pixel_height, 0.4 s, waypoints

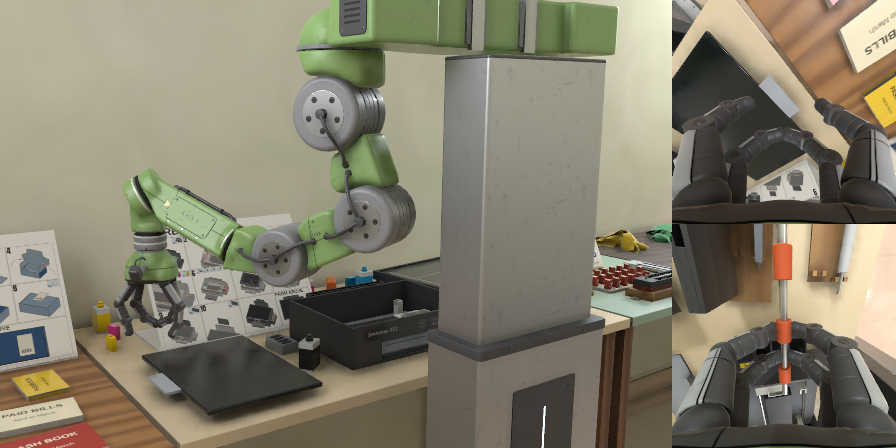R 352 438 1796, 9 99 -12, 54 -15 -83, 8, tips 18 -11 145, 18 12 145, -18 8 143, -18 -8 143. L -340 424 1302, 0 100 0, -99 0 13, 66, tips 18 41 146, 18 -41 146, -18 -5 139, -18 5 139. Base. Camera 567, 0 17 99, 100 0 0

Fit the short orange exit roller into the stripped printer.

R432277129501499500492t500519490i500473486m500478488r500522488 L153326144500500500501t500500500i500500500m500520487r500480487 B500500500
